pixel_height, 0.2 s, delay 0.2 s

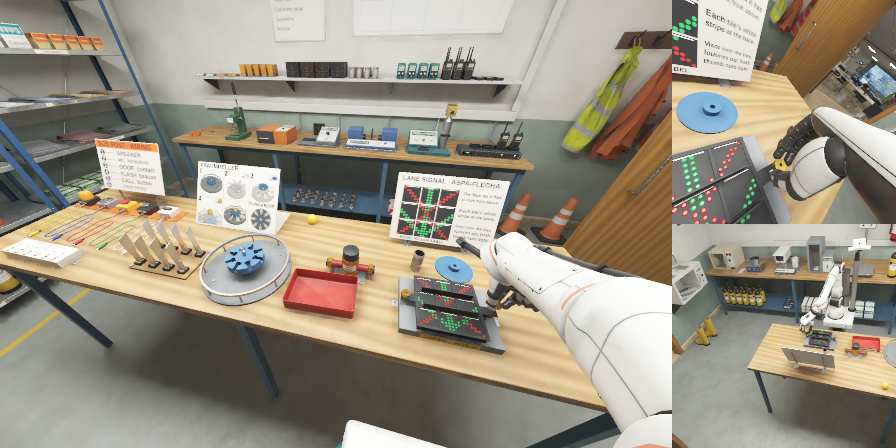R 464 559 383, 5 100 1, 92 -5 39, 16, tips 22 47 176, 34 84 178, 9 84 178, -14 61 80, -31 59 72. Base. Camera 656, 0 59 81, 100 0 0

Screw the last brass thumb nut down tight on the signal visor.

R496304088500500500485t501510497i499494498m500495498r500500500l501499500 B500500500
